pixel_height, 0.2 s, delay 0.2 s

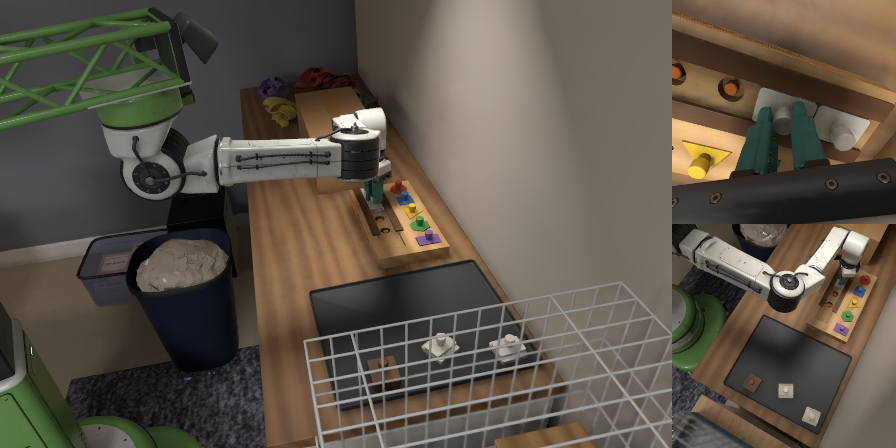R 49 788 1260, 0 100 0, -64 0 76, 18. Base. Camera 852, -4 57 82, 100 7 0

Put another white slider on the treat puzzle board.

R373196063500500500511 B500500500
